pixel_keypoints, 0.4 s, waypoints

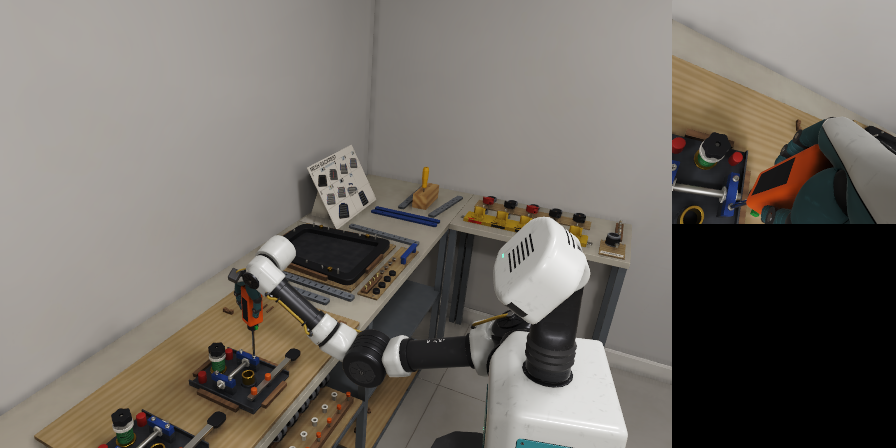R -221 217 1323, -2 91 42, -66 -33 68, 36, tips 15 21 124, 21 72 125, 4 72 125, -12 71 122, -27 69 109. Base. Camera 1773, 2 -91 -42

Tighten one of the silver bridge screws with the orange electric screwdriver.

R408563500415630503407618496t502536487i499479494m500488497r501495499l500500500
